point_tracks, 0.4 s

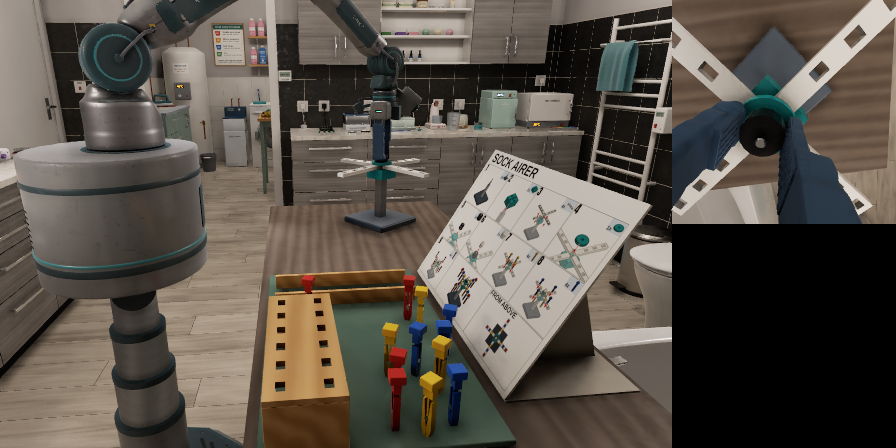R 132 -194 1301, 0 95 31, 33 -29 90, 34. Base. Camera 413, -1 -95 -31
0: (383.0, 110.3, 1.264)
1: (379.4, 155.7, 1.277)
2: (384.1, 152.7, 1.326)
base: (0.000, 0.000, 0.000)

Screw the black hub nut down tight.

0: (386.9, 110.4, 1.255)
1: (378.7, 155.1, 1.284)
2: (393.1, 154.0, 1.298)
